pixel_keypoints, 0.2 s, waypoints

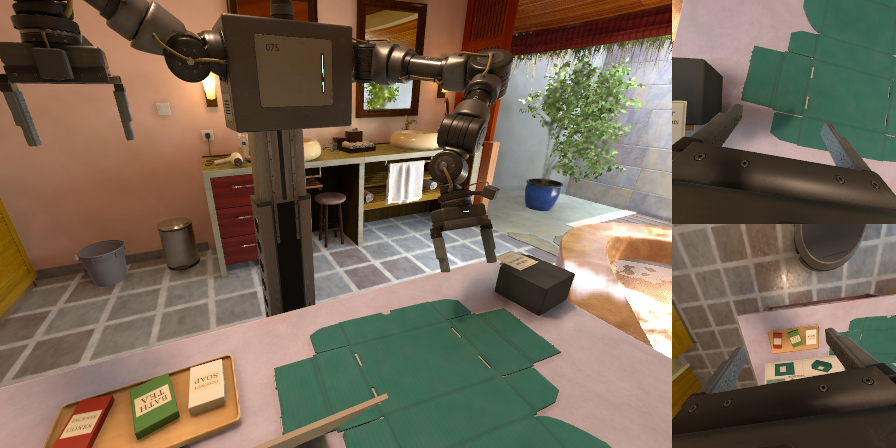R -396 -140 469, 1 92 39, 88 -19 43, 110. L 286 82 647, 17 98 -10, -95 13 -28, 110. Base. Camera 455, -1 -92 -39

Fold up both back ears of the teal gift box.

R217238501192373497295364501 L619474500605562500654548499 B500500500
